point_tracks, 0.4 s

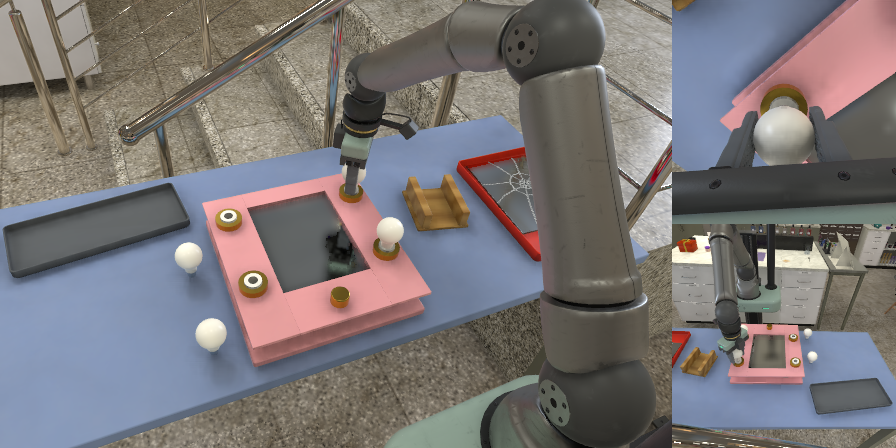R 34 -88 1018, -9 70 71, -21 68 -70, 46. Base. Camera 1626, 8 -70 -71
0: (359.5, 127.6, 0.933)
1: (355.2, 168.1, 1.041)
2: (349.0, 188.9, 0.995)
base: (0.000, 0.000, 0.000)

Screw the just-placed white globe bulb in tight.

0: (358.6, 127.7, 0.935)
1: (365.9, 175.2, 1.030)
2: (337.0, 181.8, 1.009)
